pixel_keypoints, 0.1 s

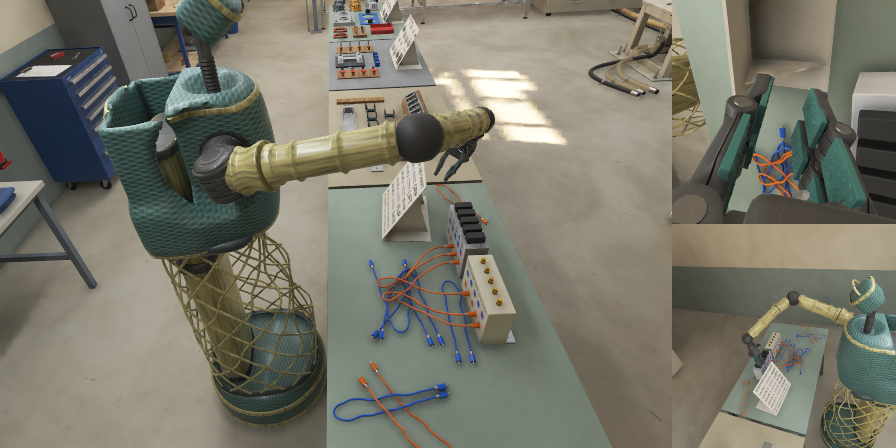R 387 -190 1510, -32 61 72, 86 51 -5, 28. Base. Camera 1141, -5 -76 -65

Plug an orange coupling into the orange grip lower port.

R621365525595398517607407522 B500500500
